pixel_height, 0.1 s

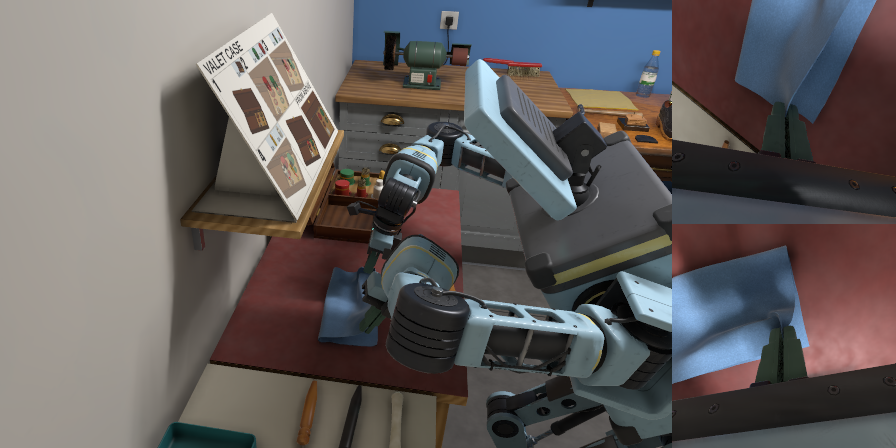R 92 777 1075, -26 97 5, 16 -1 99, 2. L 76 769 856, -48 88 6, 88 47 3, 2. Base. Camera 818, 1 52 85, 100 -2 0

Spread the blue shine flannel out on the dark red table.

R370270031500500493498 L369331033500500499499 B500500500
